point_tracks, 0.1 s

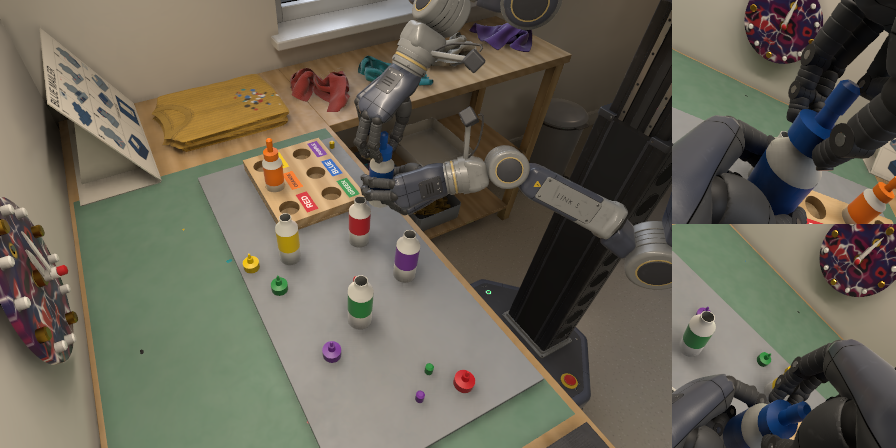R 83 -130 789, 1 70 72, -80 44 -41, 24, tips 14 27 124, 24 65 125, 6 66 125, -10 43 56, -22 42 51. L 69 -85 853, -68 -15 72, 68 -50 54, 17, tips 15 -29 123, 24 -60 125, 6 -62 124, -10 -43 56, -22 -42 51. Base. Camera 731, -1 -70 -71
0: (387.4, 85.7, 0.703)
1: (391.9, 144.1, 0.798)
2: (373.0, 153.3, 0.780)
3: (0.014, 0.027, 0.124)
4: (0.024, 0.065, 0.125)
5: (0.006, 0.066, 0.125)
6: (-0.010, 0.043, 0.056)
7: (-0.022, 0.042, 0.051)
10: (423.8, 183.5, 0.768)
11: (377.7, 173.3, 0.863)
12: (365.2, 182.2, 0.843)
13: (0.015, -0.029, 0.123)
14: (0.024, -0.060, 0.125)
15: (0.006, -0.062, 0.124)
16: (-0.010, -0.043, 0.056)
17: (-0.022, -0.042, 0.051)
base: (0.000, 0.000, 0.000)

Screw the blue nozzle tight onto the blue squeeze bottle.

0: (387.6, 86.6, 0.702)
1: (390.7, 148.1, 0.791)
2: (375.0, 151.0, 0.785)
3: (0.019, 0.060, 0.111)
4: (0.021, 0.047, 0.119)
5: (0.006, 0.051, 0.119)
6: (-0.010, 0.042, 0.056)
10: (429.0, 177.1, 0.778)
11: (372.7, 175.9, 0.857)
12: (367.3, 182.4, 0.843)
13: (0.017, -0.041, 0.120)
14: (0.023, -0.055, 0.123)
15: (0.005, -0.055, 0.121)
16: (-0.011, -0.042, 0.056)
17: (-0.021, -0.041, 0.051)
